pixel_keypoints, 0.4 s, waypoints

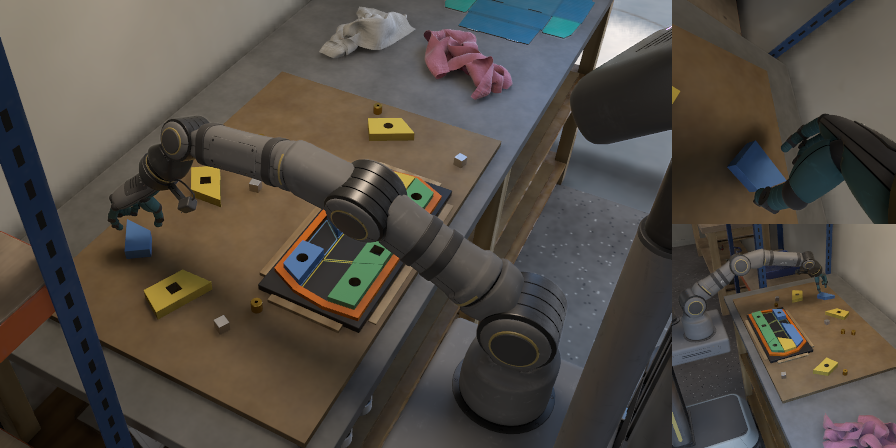R -330 -1 1285, -3 57 82, -99 9 -10, 33, tips 13 8 104, 13 71 105, 5 36 62. Base. Camera 1798, 1 -72 -69

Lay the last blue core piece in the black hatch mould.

R290454524320514523286518522t500499500i500500500m500500500 B500500500
